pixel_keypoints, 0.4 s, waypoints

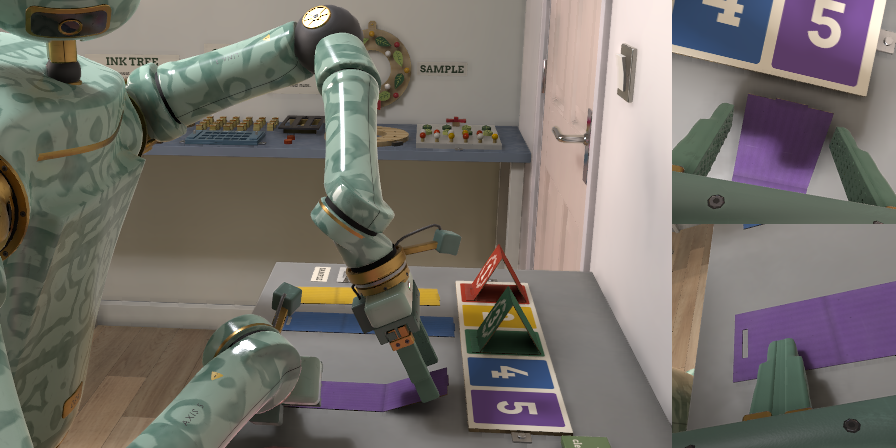R -65 194 1061, 7 30 95, 100 3 -8, 0. L 106 172 1067, 42 88 23, -9 29 -95, 79. Base. Camera 1200, 0 -96 -29

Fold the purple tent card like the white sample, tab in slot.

R430730501433753501454755501 L603546484615711507603676477 B500500500
